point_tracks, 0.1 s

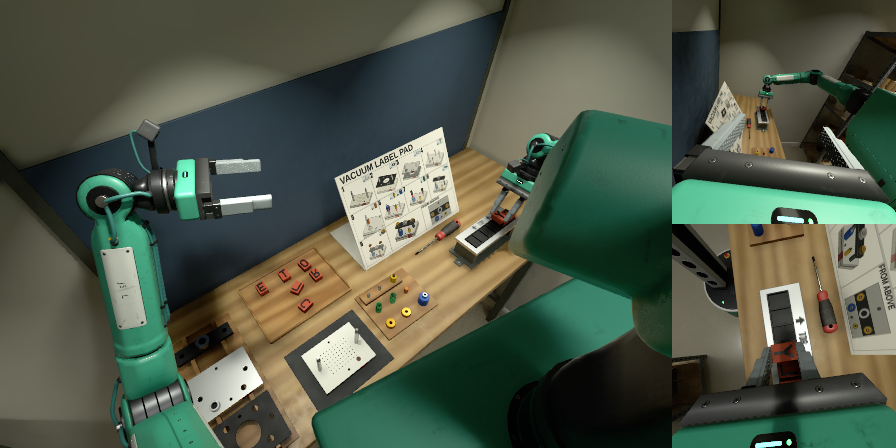R 488 -32 991, -35 82 46, -60 -57 56, 35. L -127 -68 548, 95 -13 30, 32 59 -75, 110. Camera 1696, -2 -68 -73
0: (524.7, 176.6, 0.935)
1: (508.2, 217.6, 0.975)
2: (492.0, 207.3, 1.006)
10: (177.6, 188.4, 0.512)
11: (263.5, 203.0, 0.500)
12: (252.1, 163.4, 0.596)

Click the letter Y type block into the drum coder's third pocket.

0: (522.6, 179.1, 0.941)
1: (504.2, 218.2, 0.986)
2: (492.4, 210.7, 1.008)
10: (177.5, 188.3, 0.512)
11: (263.4, 203.0, 0.500)
12: (252.1, 163.4, 0.597)
